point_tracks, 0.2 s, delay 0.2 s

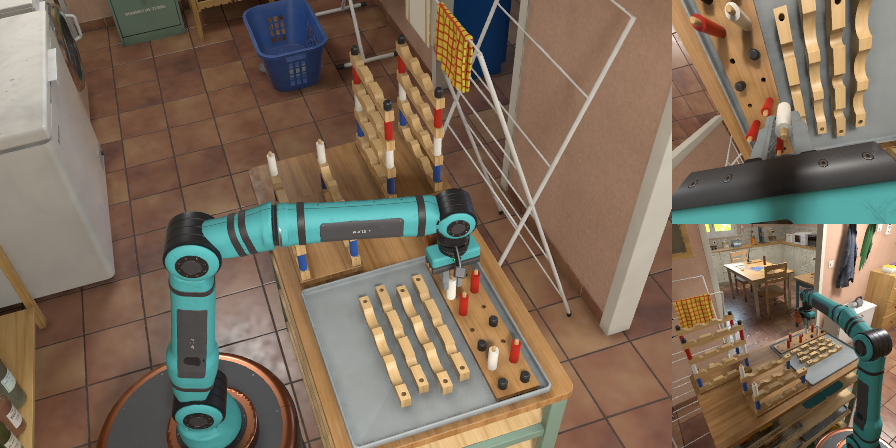R 266 134 1644, 9 70 71, -96 26 -13, 21. Base. Camera 2300, -8 -70 -71
0: (452.0, 246.1, 1.559)
1: (458.8, 278.8, 1.647)
2: (442.3, 283.6, 1.642)
base: (0.000, 0.000, 0.000)

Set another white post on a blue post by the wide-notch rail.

0: (411.9, 216.3, 1.572)
1: (416.4, 251.5, 1.659)
2: (408.2, 253.8, 1.656)
